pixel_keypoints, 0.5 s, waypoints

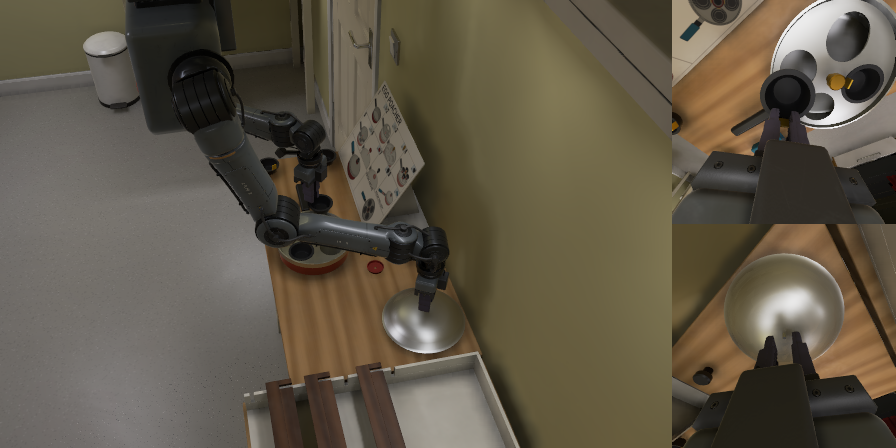R 228 198 1727, 1 71 70, -31 67 -67, 24. L -69 -82 1937, 1 71 70, -53 60 -60, 15. Base. Camera 1428, -1 -72 -70

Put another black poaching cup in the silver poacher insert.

R592568500 L483450467481503470487494467 B500500500
